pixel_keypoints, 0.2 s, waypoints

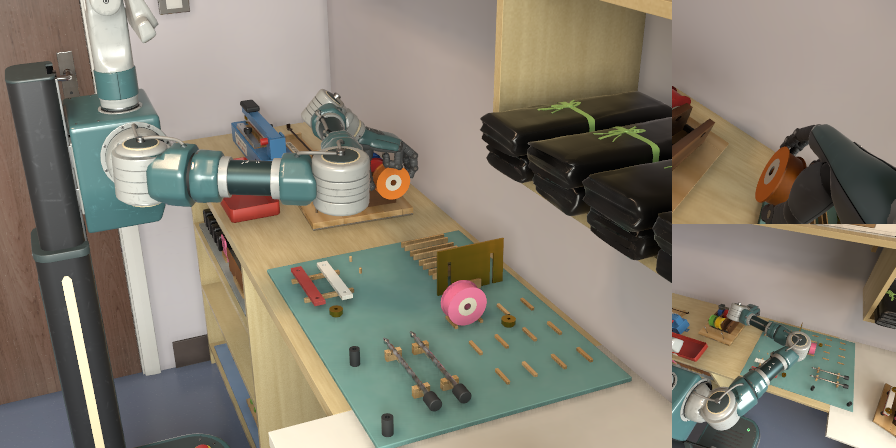R 115 -99 1826, 24 85 46, 93 -34 15, 71, tips 14 5 125, 24 90 125, 7 91 125, -10 43 56, -22 42 51. Base. Camera 833, -4 -90 -43

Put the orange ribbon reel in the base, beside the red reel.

R536341526533424526565407525t500511500i500494501m500494500r500500500l501499501 B500500500
